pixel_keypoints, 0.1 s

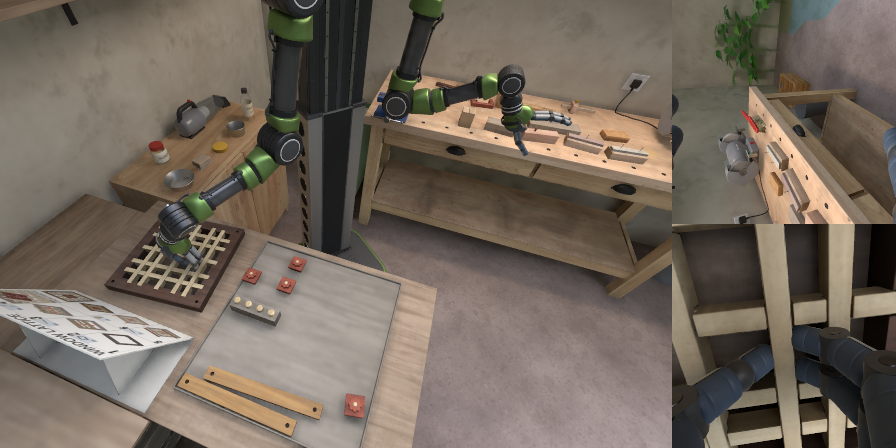R -461 128 996, 6 66 75, 97 13 -20, 8, tips 0 -13 144, 12 12 146, -12 11 146. L 689 -288 1041, 85 50 16, -43 50 75, 126, tips 0 75 145, 12 -74 147, -12 -74 147. Base. Camera 882, 4 -66 -75

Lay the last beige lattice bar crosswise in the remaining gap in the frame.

R337524500t500499499i500502500m500502500 L678339500i500500500m500500500 B500500500
